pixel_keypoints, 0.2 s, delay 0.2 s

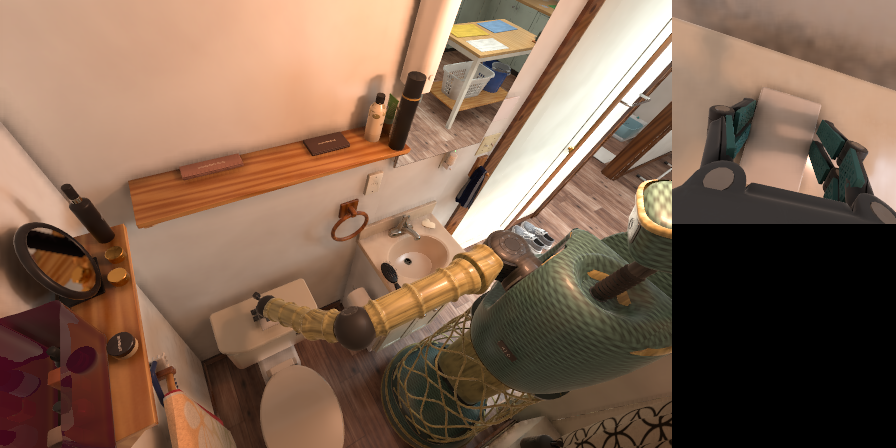R -321 397 1430, -25 33 91, 88 -31 36, 79. Camera 1720, 10 -62 -78

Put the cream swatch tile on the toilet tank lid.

R430625501416636498441621503
